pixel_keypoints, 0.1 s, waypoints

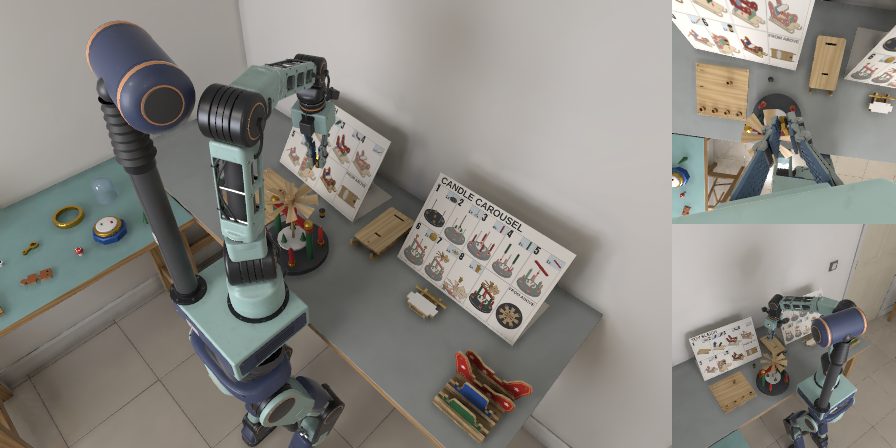R -50 -178 1285, 4 61 79, 92 28 -26, 14. Base. Camera 1148, 0 -69 -73

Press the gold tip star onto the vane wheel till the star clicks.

R453366490453415490462419491 B500500500
